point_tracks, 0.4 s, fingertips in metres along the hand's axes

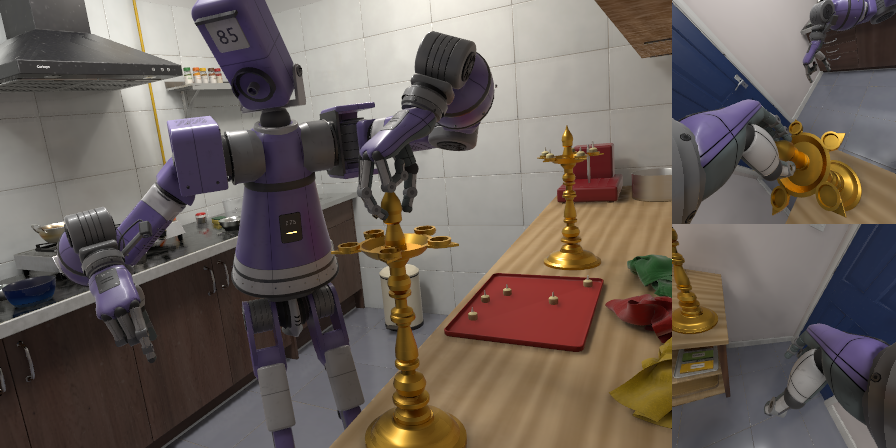R -302 193 835, 36 89 26, 32 15 -94, 52, tips 15 1 125, 15 93 126, 6 43 74, -10 40 66. L 81 -25 745, 13 97 19, 91 -20 37, 28, tips 13 -24 124, 24 -67 126, 6 -67 126, -10 -42 57. Base. Camera 505, -12 -97 -19
0: (114.1, 278.1, 0.803)
1: (149.4, 334.5, 0.869)
2: (148.7, 350.6, 0.801)
3 thumb: (0.015, 0.001, 0.125)
4 index: (0.015, 0.093, 0.126)
5 middle: (0.006, 0.043, 0.074)
6 ring: (-0.010, 0.040, 0.066)
10: (381.2, 121.8, 0.722)
11: (404.9, 202.4, 0.754)
12: (376.1, 208.6, 0.736)
13 thumb: (0.013, -0.024, 0.124)
14 index: (0.024, -0.067, 0.126)
15 middle: (0.006, -0.067, 0.126)
16 ring: (-0.010, -0.042, 0.057)
base: (0.000, 0.000, 0.000)

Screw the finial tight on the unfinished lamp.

0: (114.2, 277.9, 0.803)
1: (149.5, 334.3, 0.869)
2: (148.8, 350.4, 0.801)
4 index: (0.015, 0.092, 0.126)
5 middle: (0.006, 0.044, 0.074)
10: (382.2, 122.1, 0.721)
11: (393.9, 202.2, 0.771)
12: (388.0, 209.5, 0.721)
13 thumb: (0.013, -0.022, 0.124)
14 index: (0.023, -0.071, 0.126)
15 middle: (0.006, -0.069, 0.125)
